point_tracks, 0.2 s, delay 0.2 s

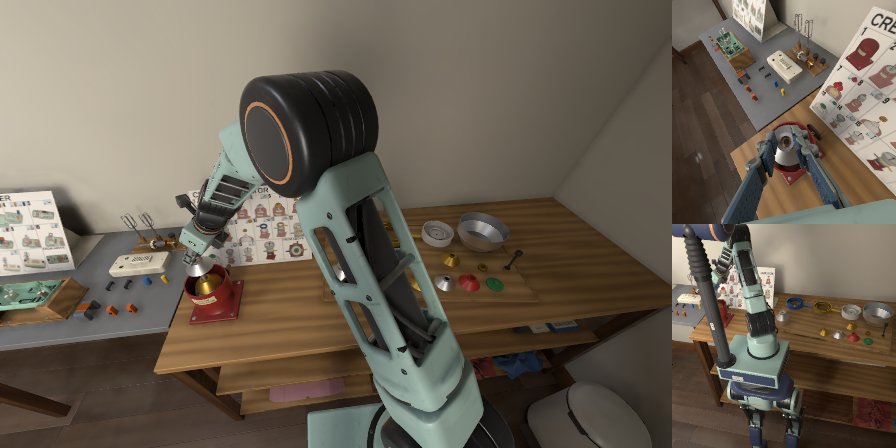R -394 87 675, -57 49 66, 28 -64 72, 26. Base. Camera 761, 0 -74 -67
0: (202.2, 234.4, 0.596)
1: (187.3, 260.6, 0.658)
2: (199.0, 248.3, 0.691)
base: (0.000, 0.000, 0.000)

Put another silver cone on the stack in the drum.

0: (203.3, 241.1, 0.611)
1: (189.4, 265.3, 0.676)
2: (199.4, 254.5, 0.705)
